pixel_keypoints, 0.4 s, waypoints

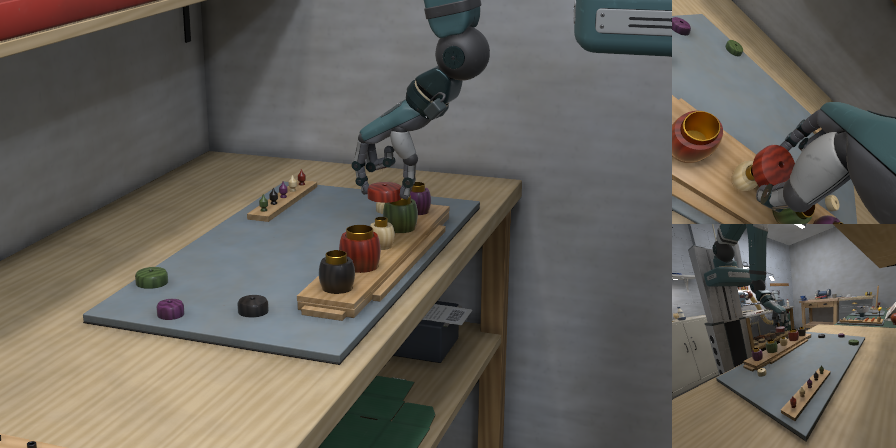R 73 -54 1672, 2 94 33, -90 -13 41, 30, tips 15 16 124, 16 77 126, 6 44 63. Base. Camera 623, -2 -95 -33

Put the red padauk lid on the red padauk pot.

R524344455537467460513465452t500511499i501489498m500500500 B500500500
